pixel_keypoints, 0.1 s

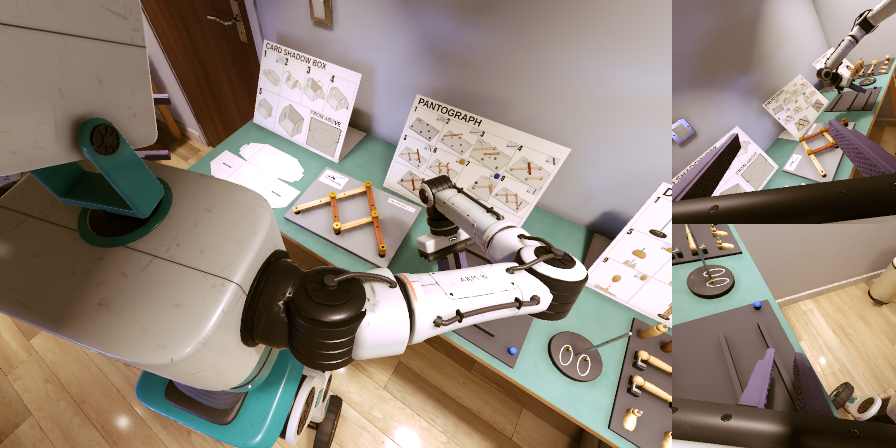R 292 168 770, 28 92 26, -92 33 -19, 27. L -373 -211 700, 97 -7 23, 14 95 -27, 128. Base. Camera 835, -4 -56 -82

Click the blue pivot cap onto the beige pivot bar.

R621562473648617473634635465 L266354500328399500329311500 B500500500
